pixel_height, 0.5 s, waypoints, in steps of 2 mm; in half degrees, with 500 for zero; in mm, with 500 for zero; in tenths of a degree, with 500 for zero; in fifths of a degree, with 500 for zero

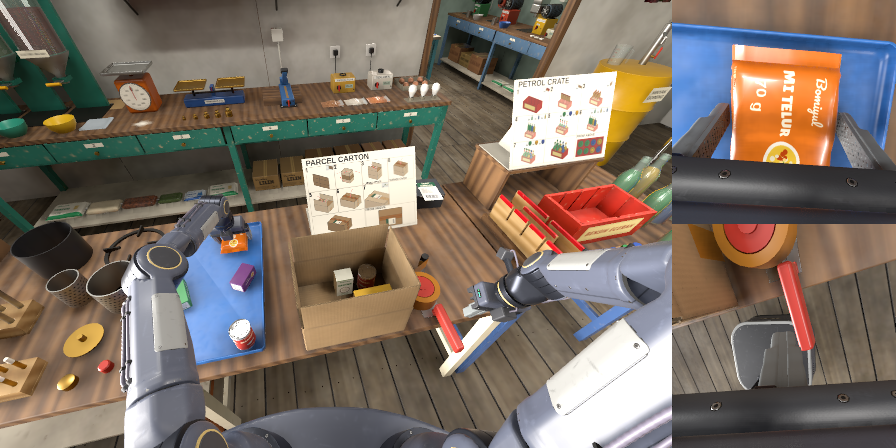R 326 621 317, -26 95 17, 96 26 0, 0. L -373 751 673, -5 95 29, 98 -1 20, 99. Base. Head 0 45. Camera 1594, 0 71 71, 100 0 0

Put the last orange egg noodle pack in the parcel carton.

R469311486500500500500 L232230442500500500485 B500500500 E497500
